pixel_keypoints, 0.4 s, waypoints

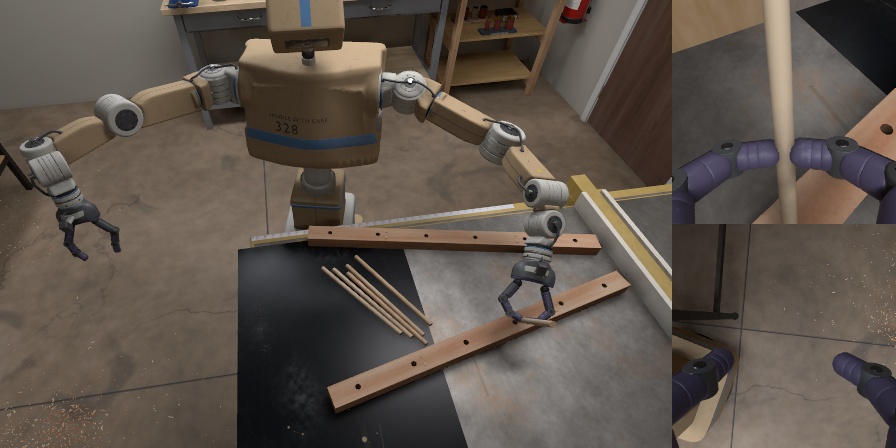R -603 70 1077, 16 82 55, -97 23 -6, 65, tips 0 -41 146, 0 41 147. L 426 228 962, -25 96 -10, -95 -22 23, 4, tips 0 11 128, 0 -10 129. Base. Camera 987, -2 -66 -75

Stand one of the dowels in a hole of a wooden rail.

R241481500283533500247545500t500500500i500501500 L694577506680651505688655507t500484490i500525480 B500500499
